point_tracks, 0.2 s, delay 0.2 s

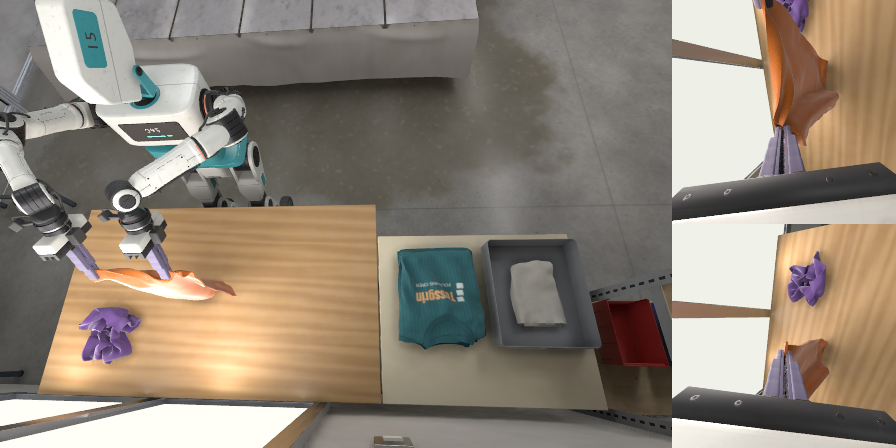R -676 140 967, 11 77 63, 7 -64 77, 3. L -469 136 951, 7 77 63, 4 -63 77, 4. Base. Camera 1316, -8 -36 -93
0: (68.1, 241.4, 0.891)
1: (91.1, 276.1, 0.958)
2: (96.1, 270.0, 0.975)
10: (147.1, 239.9, 0.875)
11: (166.8, 269.0, 0.960)
12: (163.2, 275.4, 0.942)
base: (0.000, 0.000, 0.000)

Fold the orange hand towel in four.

0: (84.4, 232.9, 0.946)
1: (107.0, 264.3, 1.019)
2: (110.7, 259.2, 1.034)
10: (159.7, 231.1, 0.930)
11: (178.0, 258.1, 1.018)
12: (175.4, 263.2, 1.003)
